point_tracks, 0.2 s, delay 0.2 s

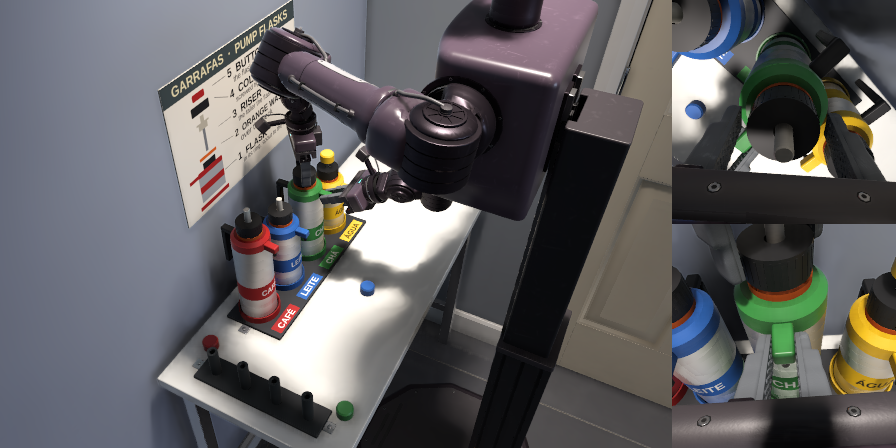R -18 -66 1424, -78 10 61, 44 -60 66, 17. L -77 -123 1409, 0 74 67, -22 -65 73, 66. Base. Camera 1111, 0 -74 -67
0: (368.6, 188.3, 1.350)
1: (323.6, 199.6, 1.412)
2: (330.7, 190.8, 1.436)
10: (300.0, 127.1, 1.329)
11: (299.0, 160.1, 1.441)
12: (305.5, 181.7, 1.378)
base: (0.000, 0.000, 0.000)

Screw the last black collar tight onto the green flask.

0: (368.6, 188.2, 1.350)
1: (325.3, 197.5, 1.417)
2: (329.1, 192.7, 1.431)
10: (300.4, 127.7, 1.329)
11: (287.0, 166.0, 1.424)
12: (318.3, 176.8, 1.393)
